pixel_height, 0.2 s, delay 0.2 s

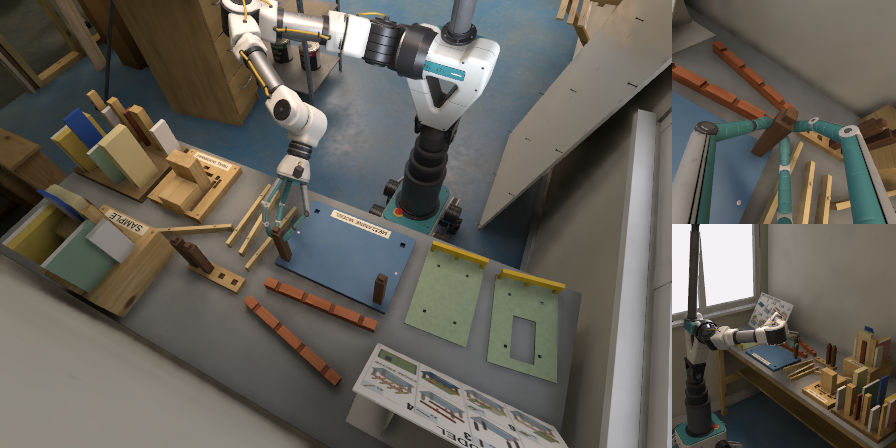R -189 776 447, -31 59 -74, -92 1 39, 20, tips 0 -23 199, 10 8 197, -11 8 197. Base. Camera 927, -4 85 52, 100 5 0

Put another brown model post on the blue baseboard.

R277235141500500500485t500520494i499487497m501488497 B500500500
